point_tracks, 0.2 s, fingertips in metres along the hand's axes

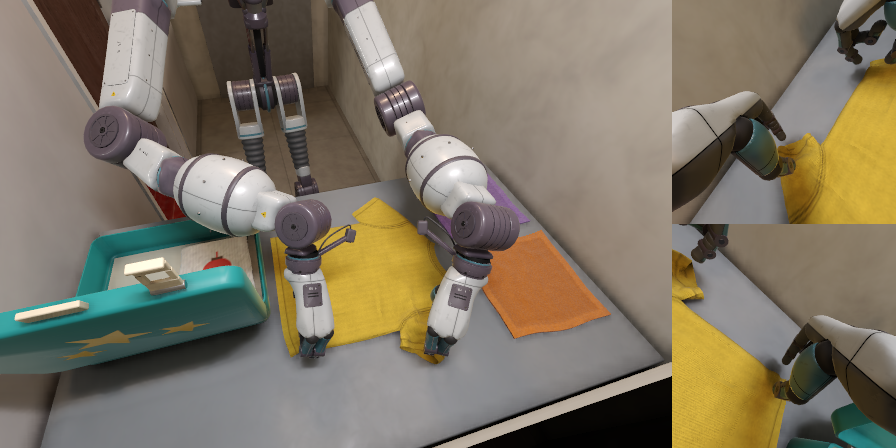R -58 233 637, -22 68 70, 23 73 -64, 21, tips 21 29 153, 22 87 155, 9 55 93. L 198 226 636, -1 64 76, 31 -72 62, 21, tips 21 -29 154, 22 -87 155, 9 -54 93. Base. Camera 690, 2 -65 -76
0: (317.4, 307.0, 0.553)
1: (305.6, 326.0, 0.650)
2: (309.0, 345.2, 0.624)
3 thumb: (0.021, 0.029, 0.153)
4 index: (0.022, 0.087, 0.155)
5 middle: (0.009, 0.055, 0.093)
10: (447.5, 307.0, 0.544)
11: (431.7, 323.0, 0.648)
12: (429.4, 341.8, 0.623)
13 thumb: (0.021, -0.029, 0.154)
14 index: (0.022, -0.087, 0.155)
15 middle: (0.009, -0.054, 0.093)
base: (0.000, 0.000, 0.000)

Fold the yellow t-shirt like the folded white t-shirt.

0: (316.7, 307.1, 0.553)
1: (305.1, 326.0, 0.650)
2: (308.5, 345.3, 0.623)
3 thumb: (0.021, 0.030, 0.153)
5 middle: (0.008, 0.055, 0.093)
10: (447.7, 306.9, 0.544)
11: (432.0, 323.0, 0.648)
12: (429.6, 341.9, 0.623)
13 thumb: (0.021, -0.030, 0.154)
14 index: (0.022, -0.088, 0.155)
15 middle: (0.009, -0.054, 0.092)
